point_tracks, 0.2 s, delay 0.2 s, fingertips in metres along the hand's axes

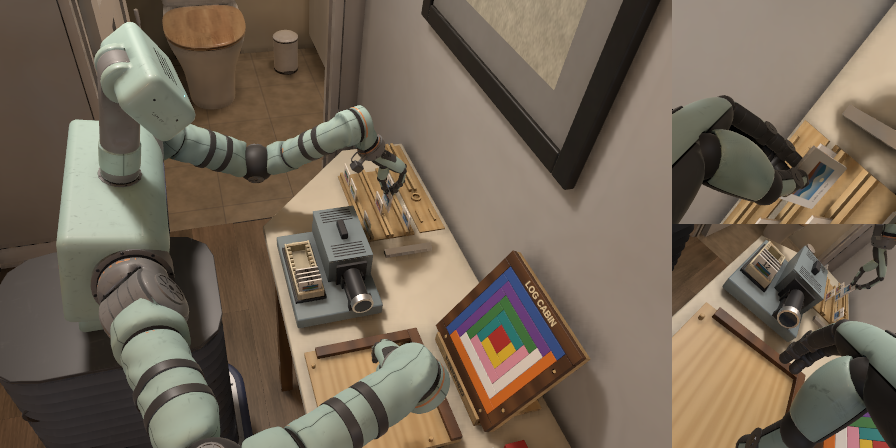R 77 261 936, -5 70 71, -9 -71 70, 68, tips 13 -1 104, 18 80 105, 4 79 105. L 128 -81 1326, -5 71 70, -99 4 -10, 0, tips 13 -32 104, 17 -45 105, 4 -43 105. Base. Camera 1013, 5 -71 -71
0: (388.9, 338.5, 0.851)
1: (384.6, 402.8, 0.905)
2: (377.0, 355.3, 0.967)
3 thumb: (0.013, -0.001, 0.104)
4 index: (0.018, 0.080, 0.105)
5 middle: (0.004, 0.079, 0.105)
10: (394.8, 148.4, 1.242)
11: (384.6, 189.2, 1.325)
12: (392.8, 188.9, 1.327)
13 thumb: (0.013, -0.032, 0.104)
14 index: (0.017, -0.045, 0.105)
15 middle: (0.004, -0.043, 0.105)
base: (0.000, 0.000, 0.000)

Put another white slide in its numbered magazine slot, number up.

0: (388.9, 338.5, 0.851)
1: (384.6, 402.9, 0.905)
2: (377.0, 355.3, 0.967)
3 thumb: (0.012, -0.002, 0.105)
10: (384.7, 138.1, 1.187)
11: (374.3, 181.3, 1.270)
12: (382.9, 182.7, 1.268)
13 thumb: (0.014, -0.040, 0.102)
14 index: (0.017, -0.040, 0.103)
15 middle: (0.004, -0.039, 0.104)
